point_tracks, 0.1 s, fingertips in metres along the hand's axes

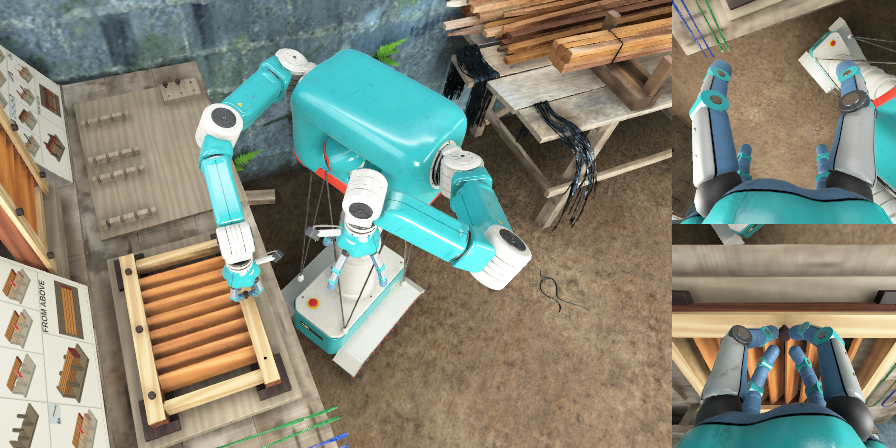R -220 158 1275, -5 58 81, -40 73 -55, 21, tips 0 -17 123, 17 0 123, 0 17 123, -17 0 123. L 37 76 1072, -6 58 81, -77 -54 34, 126, tips 0 73 123, 73 0 123, 0 -73 123, -73 0 123. Base. Camera 1253, 6 -58 -81
0: (238.9, 262.6, 1.178)
1: (248.0, 281.8, 1.286)
2: (239.5, 295.5, 1.264)
3 thumb: (0.000, -0.017, 0.123)
4 index: (0.017, 0.000, 0.123)
5 middle: (0.000, 0.017, 0.123)
6 ring: (-0.017, 0.000, 0.123)
10: (359.0, 226.1, 0.975)
11: (325.9, 240.4, 1.097)
12: (382.3, 281.2, 1.047)
13 thumb: (0.000, 0.073, 0.123)
14 index: (0.073, 0.000, 0.123)
15 middle: (0.000, -0.073, 0.123)
16 ring: (-0.073, 0.000, 0.123)
base: (0.000, 0.000, 0.000)

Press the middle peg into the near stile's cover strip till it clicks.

0: (239.0, 262.7, 1.178)
1: (248.1, 281.8, 1.286)
2: (239.6, 295.6, 1.264)
6 ring: (-0.016, 0.000, 0.123)
10: (359.1, 226.1, 0.975)
11: (325.9, 240.5, 1.097)
12: (382.3, 281.2, 1.048)
